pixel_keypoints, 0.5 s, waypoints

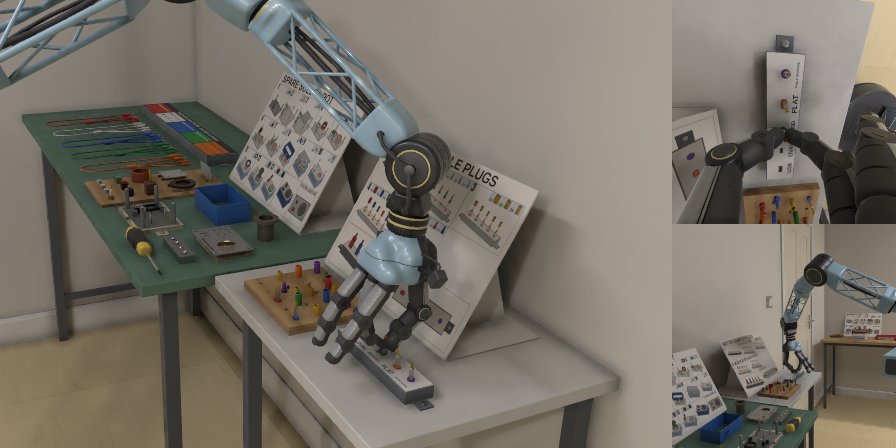R 75 174 1308, -15 94 31, -88 2 -48, 0, tips 0 -12 174, 30 104 173, 0 10 177, -30 96 176. Camera 676, 3 -93 -36

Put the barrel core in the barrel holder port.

R561552497556660499542662497t500497501i500501500m500503500r500502499
